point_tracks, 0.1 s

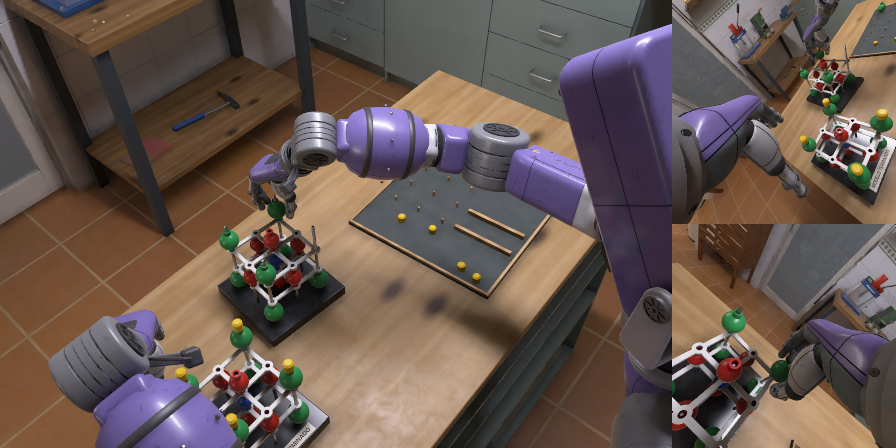R -112 -32 1155, 8 66 75, -84 -36 41, 44, tips 15 17 124, 24 76 126, 6 76 125, -10 40 66. L -231 191 802, 6 68 73, 30 68 -67, 96, tips 15 12 123, 21 -106 124, 4 -106 125, -13 -107 122. Base. Camera 978, -6 -68 -73
0: (264.6, 158.6, 1.065)
1: (289.0, 211.9, 1.142)
2: (262.0, 200.1, 1.168)
3: (0.015, 0.017, 0.124)
4: (0.024, 0.076, 0.126)
5: (0.006, 0.076, 0.125)
6: (-0.010, 0.040, 0.066)
10: (130.3, 317.0, 0.715)
11: (162.6, 409.2, 0.764)
12: (153.2, 334.0, 0.841)
13: (0.015, 0.012, 0.123)
14: (0.021, -0.106, 0.124)
15: (0.004, -0.106, 0.125)
16: (-0.013, -0.107, 0.122)
base: (0.000, 0.000, 0.000)

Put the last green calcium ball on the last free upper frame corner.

0: (263.9, 155.0, 1.059)
1: (288.9, 209.0, 1.135)
2: (261.1, 196.9, 1.162)
3: (0.015, 0.016, 0.124)
4: (0.024, 0.078, 0.126)
6: (-0.010, 0.041, 0.065)
10: (130.2, 317.3, 0.715)
11: (162.6, 409.5, 0.763)
12: (153.2, 334.2, 0.841)
